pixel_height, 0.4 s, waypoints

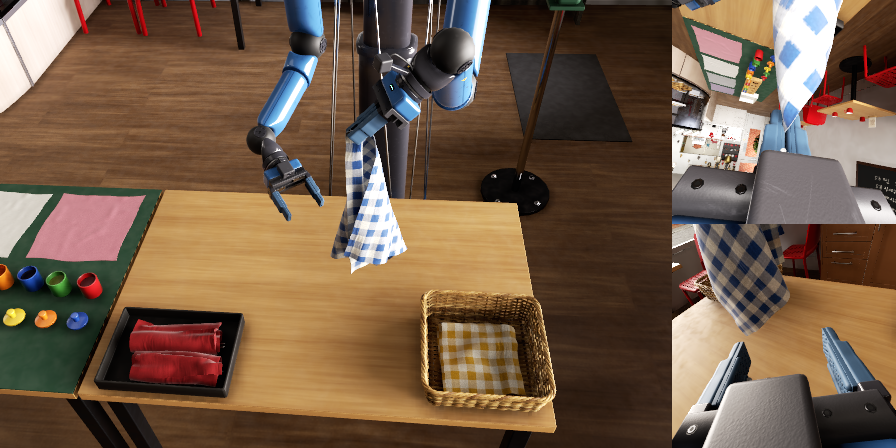R -111 988 1020, 50 30 -81, -85 0 -52, 80. L 16 661 875, -74 66 -13, 17 0 -99, 6. Base. Camera 1156, -2 72 70, 100 3 0

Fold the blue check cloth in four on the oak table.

L355133495500500500494 B500500500
